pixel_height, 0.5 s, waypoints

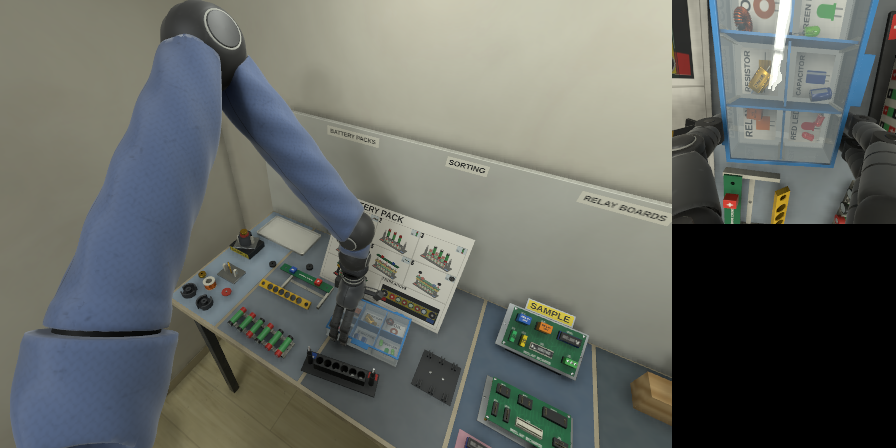R 49 811 523, -1 100 0, -43 0 -90, 132, tips 0 -79 178, 15 76 178, -15 75 178. Base. Camera 845, 1 65 76, 100 -1 0

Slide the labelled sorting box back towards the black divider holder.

R357320035499508499485t500511502i500490501m500491501 B500500500
